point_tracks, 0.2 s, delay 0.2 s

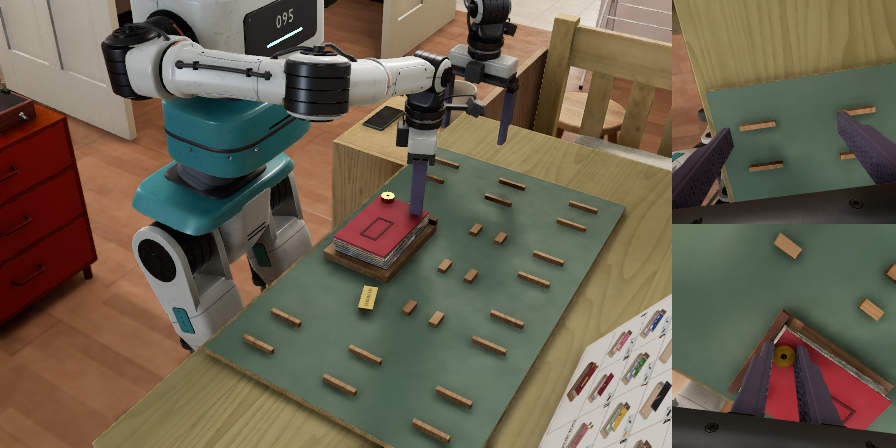R 148 -40 1371, -1 81 58, -12 58 -81, 23. L 285 -197 1545, -1 81 59, 84 33 -44, 117. Base. Camera 844, 1 -81 -58
0: (420.7, 144.5, 1.302)
1: (415.7, 195.0, 1.389)
2: (415.0, 208.0, 1.354)
10: (479.8, 74.8, 1.474)
11: (503.1, 137.5, 1.515)
12: (442.8, 119.3, 1.575)
base: (0.000, 0.000, 0.000)

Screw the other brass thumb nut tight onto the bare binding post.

0: (420.8, 144.6, 1.302)
1: (423.1, 198.9, 1.379)
2: (408.1, 203.6, 1.365)
10: (479.7, 74.8, 1.474)
11: (503.0, 137.6, 1.515)
12: (442.7, 119.3, 1.574)
